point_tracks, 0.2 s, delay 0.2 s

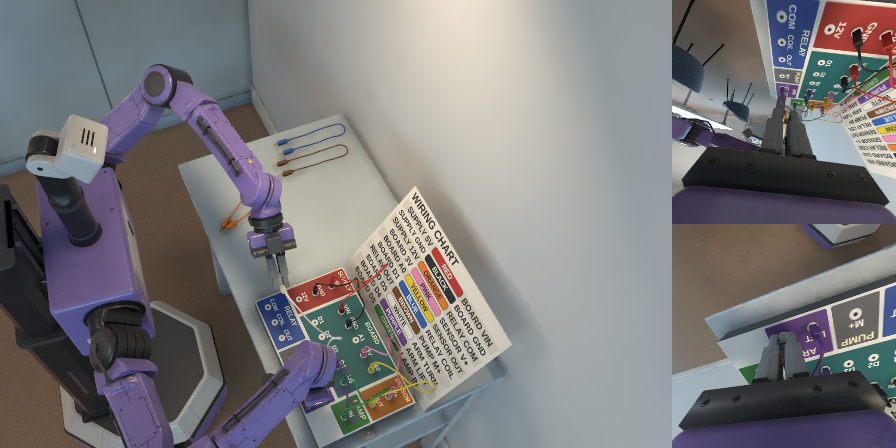R -56 379 1402, -6 54 84, -28 -82 50, 10. L -122 127 1403, 18 95 26, 95 -24 22, 10. Base. Camera 1454, 6 -53 -84
0: (311.1, 377.6, 1.301)
1: (311.5, 402.3, 1.394)
2: (307.8, 389.1, 1.409)
10: (268.3, 229.2, 1.372)
11: (286.1, 279.1, 1.407)
12: (272.8, 282.6, 1.400)
base: (0.000, 0.000, 0.000)

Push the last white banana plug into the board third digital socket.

0: (311.0, 378.1, 1.300)
1: (310.7, 400.5, 1.396)
2: (308.3, 391.9, 1.406)
10: (269.3, 229.7, 1.372)
11: (284.9, 280.2, 1.405)
12: (275.9, 282.6, 1.401)
